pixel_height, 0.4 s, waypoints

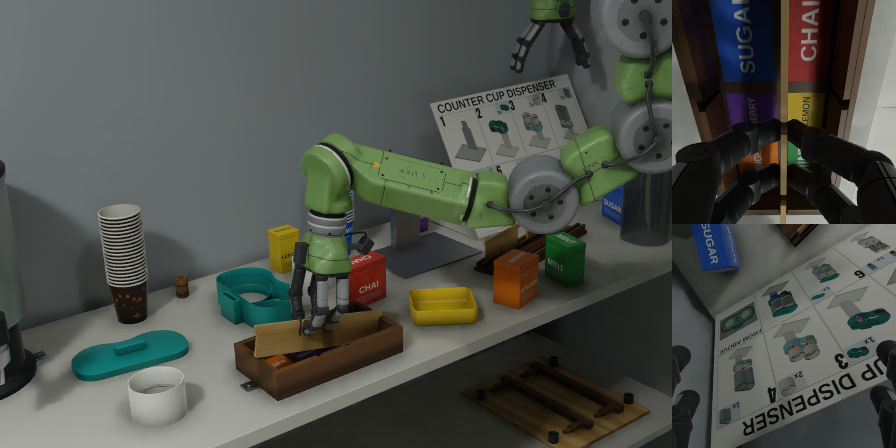R 446 394 1989, 0 100 0, -99 0 -13, 126, tips 18 -74 147, 18 74 147, -18 74 147, -18 -74 147. L -58 647 1286, -15 98 -10, 55 0 -84, 0, tips 18 6 146, 18 -7 146, -18 -7 146, -18 7 146. Base. Camera 718, -1 35 94, 100 4 0

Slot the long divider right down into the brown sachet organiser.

R549062323500500500500 L314310093502500496501t500478487i500532479m500532479r500468479 B500500500
